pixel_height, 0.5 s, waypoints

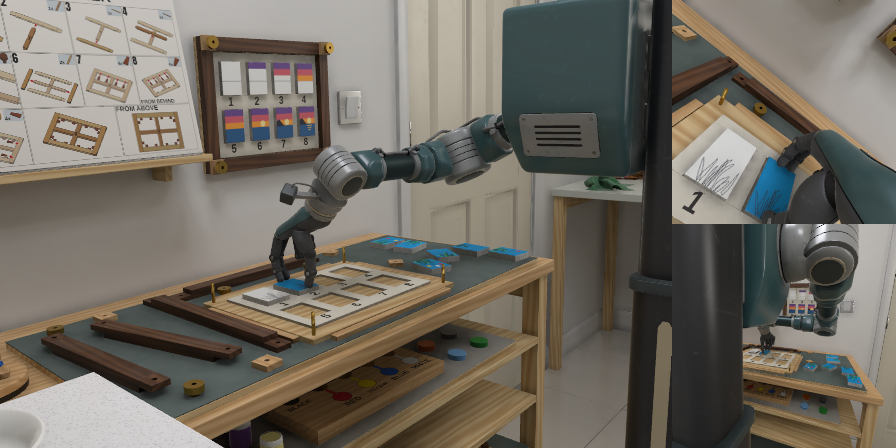R -86 310 1099, -1 100 -1, -73 0 69, 52, tips 15 13 125, 24 79 125, 6 82 125, -10 43 55, -22 42 51. Base. Camera 357, -1 19 98, 100 4 0

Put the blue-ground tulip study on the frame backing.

R295279041500500499485t500510499i500498500m500495499r500500500l500500500 B500501500
